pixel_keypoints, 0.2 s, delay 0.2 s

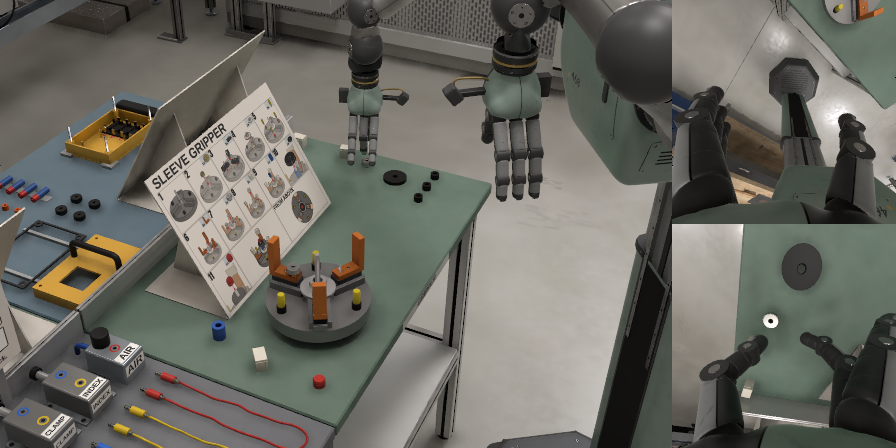R 66 -187 2030, 2 81 59, -11 58 -80, 37, tips 0 -28 144, 23 100 131, 0 27 147, -23 100 132. L 239 -91 1281, 1 81 59, -14 -58 80, 126, tips 0 76 145, 23 -74 147, 0 -74 147, -23 -74 147. Base. Camera 1119, -1 -81 -59

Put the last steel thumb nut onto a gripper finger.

R531314518531372518530394516t500501500i500503497m500499500r500504496 L673291500650365500680445500 B500500500
